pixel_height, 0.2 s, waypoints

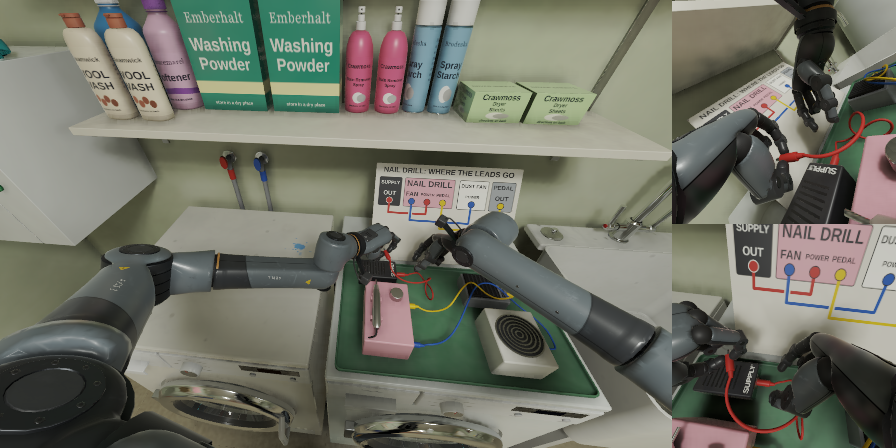R 227 535 446, -52 84 -12, 29 30 91, 16, tips 19 26 124, 26 73 125, 6 44 75, -13 41 67. L 143 533 486, 36 88 31, -68 47 -56, 1, tips 16 -32 107, 25 -54 109, 6 -45 63, -14 -43 56. Base. Camera 628, 0 66 75, 100 0 0

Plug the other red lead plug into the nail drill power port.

R434258127489508509502t499497500i500497500m500500500r500500499 L389247127504492496499t502493498i499506496m500500500r500500500 B500500500
